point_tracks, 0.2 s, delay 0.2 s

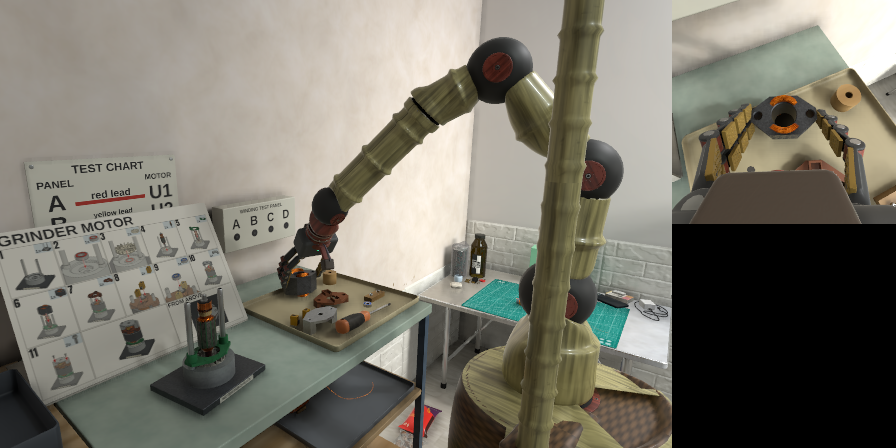R -93 136 1106, -29 63 72, 88 -11 45, 90. Camera 440, 0 -97 -22
0: (311.5, 247.4, 1.019)
1: (280.8, 277.4, 1.081)
2: (318.8, 270.5, 1.131)

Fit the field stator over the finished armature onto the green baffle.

0: (311.6, 233.2, 1.011)
1: (282.7, 263.6, 1.075)
2: (316.8, 258.1, 1.120)
